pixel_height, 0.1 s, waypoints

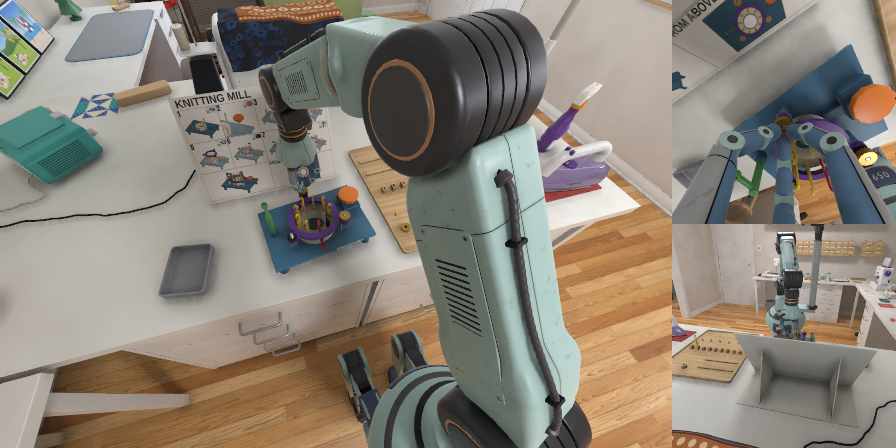R -90 499 461, 0 100 -1, 72 -1 -69, 8, tips 0 -12 146, 10 6 147, -10 6 147. Camera 642, 0 83 55, 100 0 0

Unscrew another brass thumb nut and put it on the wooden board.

R301185130500499500501t500500501i500500500m499500500
